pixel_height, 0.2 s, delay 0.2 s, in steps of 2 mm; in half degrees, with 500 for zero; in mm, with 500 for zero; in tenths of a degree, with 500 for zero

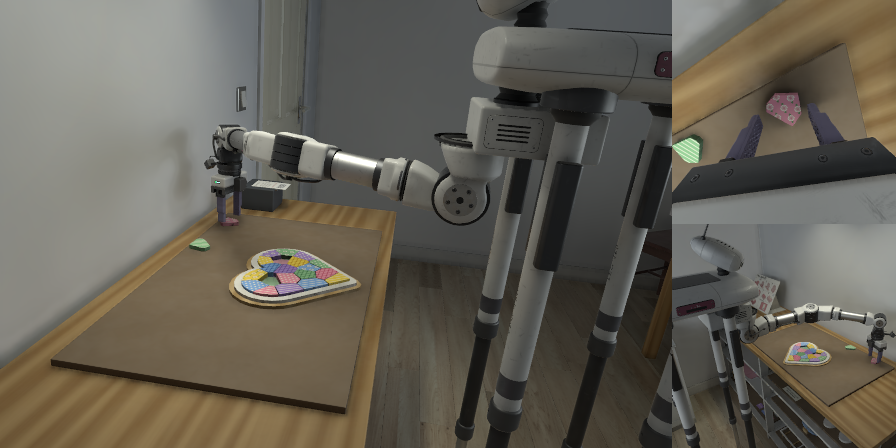R -275 466 1352, 0 100 -1, 40 1 92, 64. Base. Camera 1332, 2 33 94, 100 -7 0

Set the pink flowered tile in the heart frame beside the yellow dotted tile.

R228216429 B500500500
